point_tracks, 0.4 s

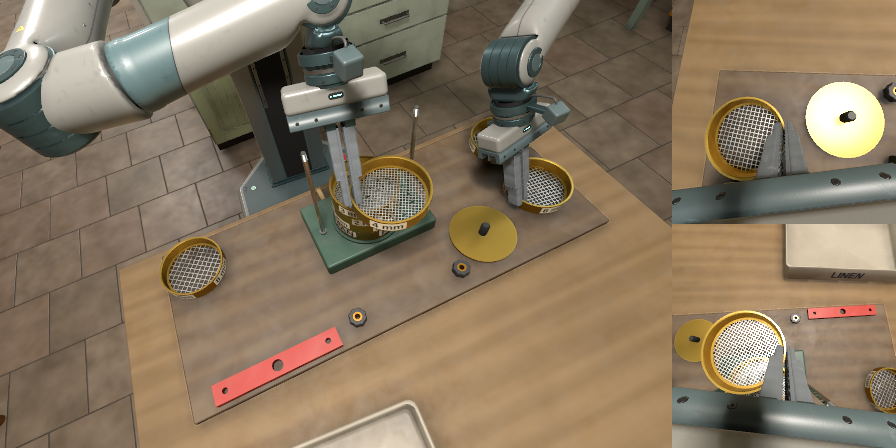R 23 -43 536, 18 82 54, -97 22 -2, 5. L 354 -53 701, 33 75 57, -81 54 -23, 4. Base. Camera 644, -10 -53 -84
0: (336.6, 114.8, 0.470)
1: (358.6, 192.4, 0.536)
2: (342.6, 196.0, 0.535)
10: (513.9, 141.4, 0.632)
11: (512.4, 198.8, 0.698)
12: (521.0, 192.3, 0.704)
base: (0.000, 0.000, 0.000)

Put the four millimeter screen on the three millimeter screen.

0: (324.8, 90.2, 0.530)
1: (336.5, 166.0, 0.592)
2: (324.5, 166.2, 0.595)
10: (513.7, 141.5, 0.632)
11: (513.1, 198.3, 0.699)
12: (520.2, 193.0, 0.704)
